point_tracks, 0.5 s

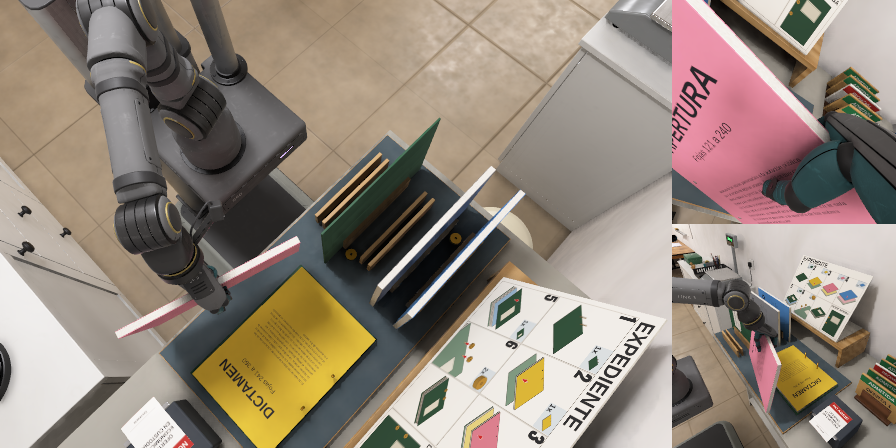R -192 103 773, -9 7 99, 44 90 -2, 7, tips 11 26 104, 19 46 105, 4 46 105. Base. Camera 1833, 0 -30 -95
0: (203.9, 291.9, 0.654)
1: (213.6, 279.0, 0.773)
2: (220.9, 293.9, 0.773)
3: (0.011, 0.026, 0.104)
4: (0.019, 0.046, 0.105)
5: (0.004, 0.046, 0.105)
base: (0.000, 0.000, 0.000)

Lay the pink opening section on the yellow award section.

0: (178.6, 340.2, 0.649)
1: (204.5, 301.9, 0.765)
2: (204.8, 313.6, 0.769)
3: (0.012, 0.042, 0.099)
4: (0.017, 0.036, 0.101)
5: (0.004, 0.038, 0.100)
